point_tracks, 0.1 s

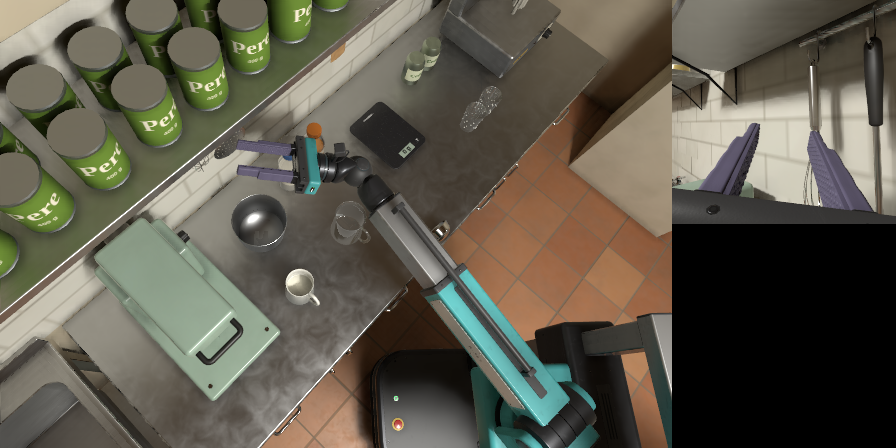R -201 -143 1024, -93 -7 -35, -11 -87 49, 56. Camera 1408, 9 -34 -94
0: (295.3, 163.0, 1.066)
1: (242.0, 170.9, 1.006)
2: (241.4, 142.6, 1.043)

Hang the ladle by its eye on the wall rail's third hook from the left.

0: (307.8, 163.4, 1.104)
1: (255.4, 174.2, 1.062)
2: (255.7, 147.4, 1.100)
